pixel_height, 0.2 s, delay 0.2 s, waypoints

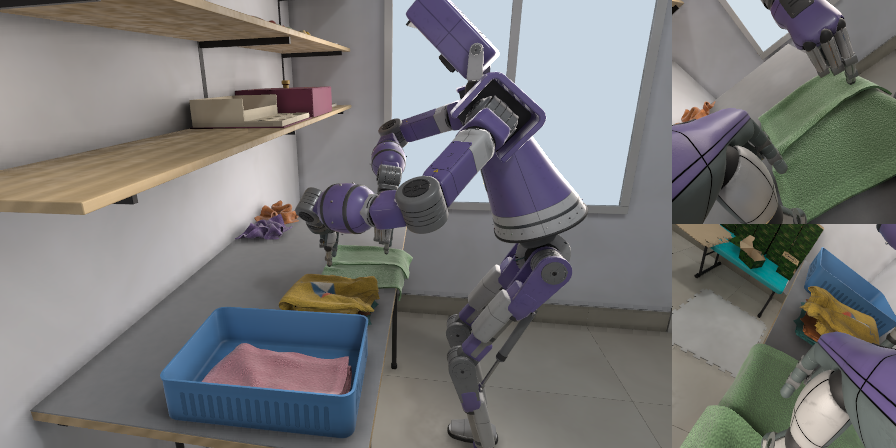R 144 495 1242, 1 100 3, -29 4 -96, 25, tips 15 19 124, 15 74 125, 7 43 74, -10 40 66. L -27 481 1139, 1 100 7, -22 8 -97, 25, tips 15 -19 124, 15 -74 126, 6 -43 75, -10 -40 66. Base. Camera 569, -1 32 95, 100 3 0

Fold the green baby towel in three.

R389266056501499500501t500501500i500500500m500500500r500500500 L325264057500500500501t500501500i500500500m500501500r500500500 B500500500
